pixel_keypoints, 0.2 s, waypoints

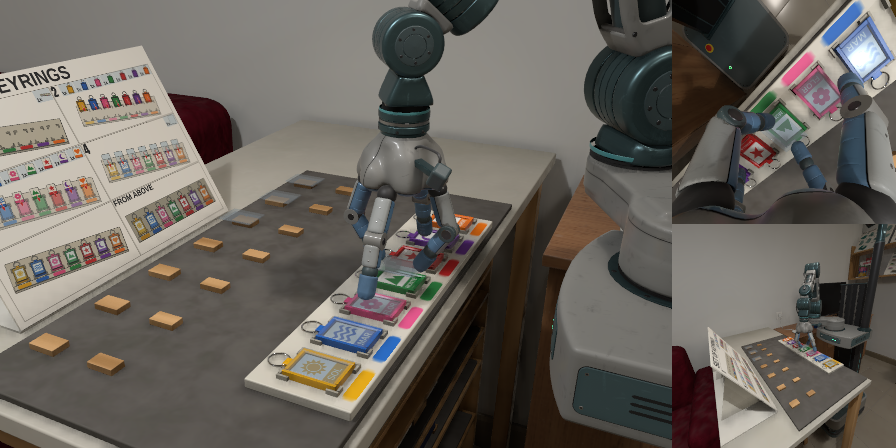R 79 38 858, 0 92 39, -90 -18 41, 38, tips 0 -29 157, 98 0 156, 0 27 156, -98 0 155. Camera 1276, 0 -92 -39

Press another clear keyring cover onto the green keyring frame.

R565425506577563510545553503t500503499i500500500m500495498r500500500
